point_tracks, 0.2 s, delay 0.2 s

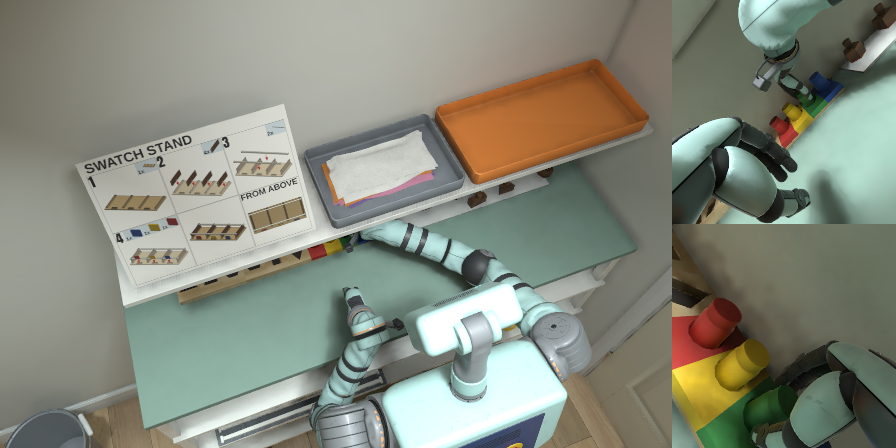R 24 12 1640, -3 43 90, -58 -74 33, 39, tips 13 13 105, 18 65 106, 3 65 105. L 46 207 1455, -5 32 95, 35 89 -28, 18, tips 13 -24 104, 18 -54 105, 3 -55 105. Base. Camera 1449, -4 -53 -85
0: (345.2, 208.3, 1.532)
1: (349.4, 234.8, 1.630)
2: (337.2, 219.5, 1.650)
3: (0.013, 0.013, 0.105)
4: (0.018, 0.065, 0.106)
5: (0.003, 0.065, 0.105)
10: (357.0, 294.3, 1.341)
11: (355.7, 310.6, 1.449)
12: (350.4, 296.7, 1.460)
13: (0.013, -0.024, 0.104)
14: (0.018, -0.054, 0.105)
15: (0.003, -0.055, 0.105)
base: (0.000, 0.000, 0.000)

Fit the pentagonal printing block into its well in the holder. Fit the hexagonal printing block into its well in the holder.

0: (345.8, 203.5, 1.509)
1: (350.0, 230.7, 1.607)
2: (337.7, 215.2, 1.627)
10: (357.1, 294.3, 1.341)
11: (355.7, 310.6, 1.449)
12: (350.4, 296.8, 1.460)
